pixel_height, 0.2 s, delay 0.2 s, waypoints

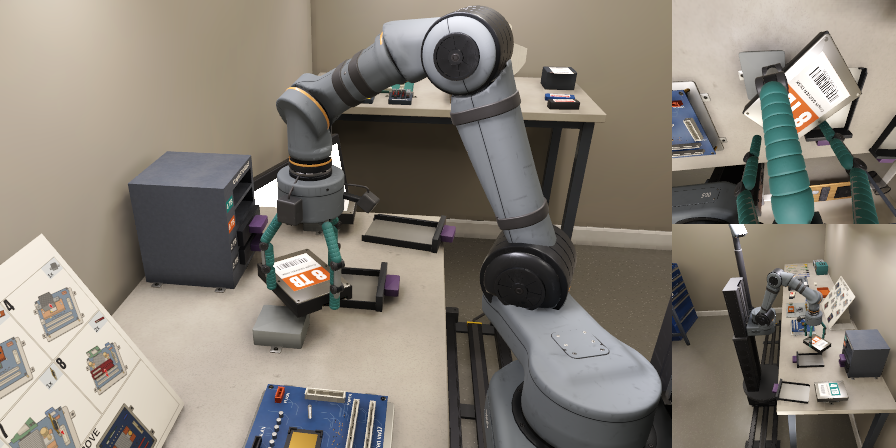R -42 513 783, -1 100 0, -53 -1 85, 118. Base. Camera 592, 0 45 89, 100 1 0

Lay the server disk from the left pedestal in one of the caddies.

R316274080500582501489 B500499500
